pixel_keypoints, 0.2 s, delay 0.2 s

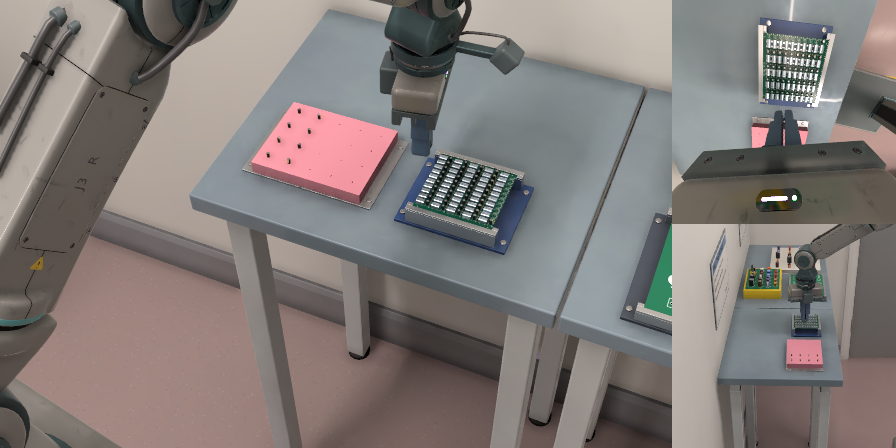R 98 -93 1098, 5 65 76, -25 74 -62, 3. Camera 1651, -5 -65 -76

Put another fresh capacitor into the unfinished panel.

R633288474622404474631418477
